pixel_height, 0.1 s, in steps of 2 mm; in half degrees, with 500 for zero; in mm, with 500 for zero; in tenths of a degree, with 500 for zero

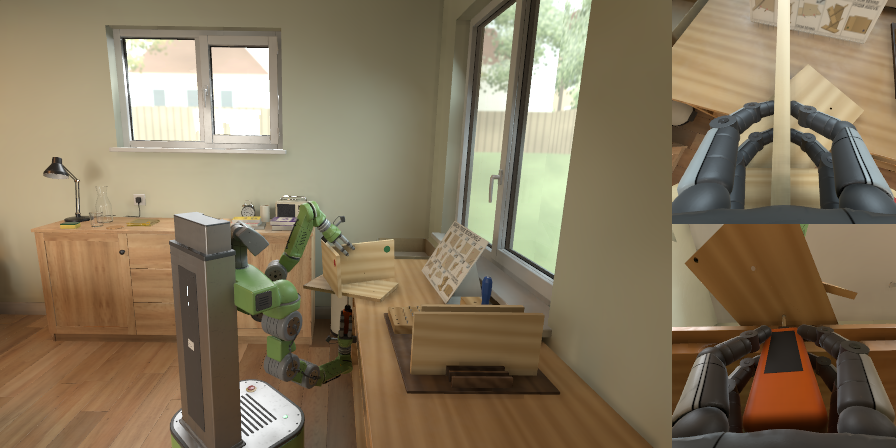R 59 771 1654, 3 -100 -1, -1 1 -100, 27, tips 19 -21 144, 18 23 145, -18 27 145, -18 -24 144. L 63 462 1653, 68 71 17, 24 0 -97, 7, tips 19 10 145, 18 -14 145, -18 -14 145, -18 10 145. Base. Camera 1362, 0 20 98, 100 -1 0

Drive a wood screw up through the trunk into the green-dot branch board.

R346311302500499499485t499534482i502452469m503448469r502549469 L349253442500500504493t499468478i500548462m500547463r500454462 B500500500
